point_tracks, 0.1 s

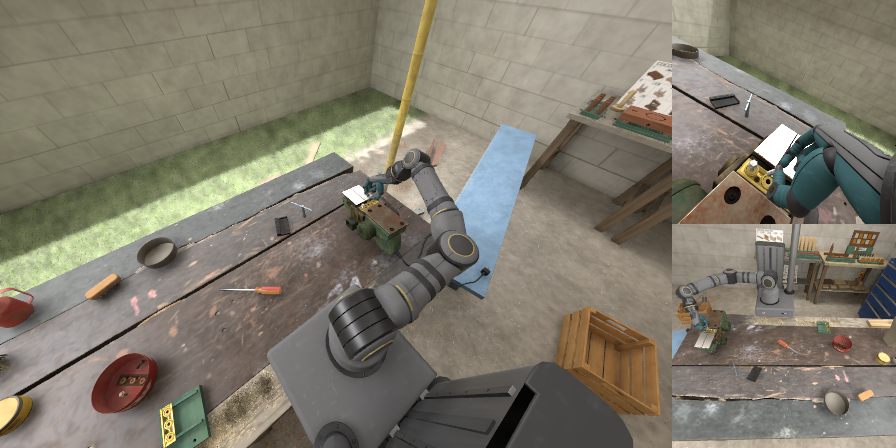R 125 -96 838, -25 81 53, -61 -56 57, 2, tips 15 28 90, 15 47 92, 6 37 56. Base. Head -38 52. Camera 1559, 0 -62 -78
0: (380.0, 167.0, 0.775)
1: (370.5, 198.7, 0.832)
2: (366.4, 195.8, 0.844)
3: (0.015, 0.028, 0.090)
4: (0.015, 0.047, 0.092)
5: (0.006, 0.037, 0.056)
base: (0.000, 0.000, 0.000)
head: (-0.669, 0.899)

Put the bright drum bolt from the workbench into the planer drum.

0: (378.1, 169.3, 0.770)
1: (370.2, 199.8, 0.839)
2: (366.6, 197.0, 0.850)
3: (0.015, 0.032, 0.088)
4: (0.016, 0.044, 0.090)
head: (-0.667, 0.899)
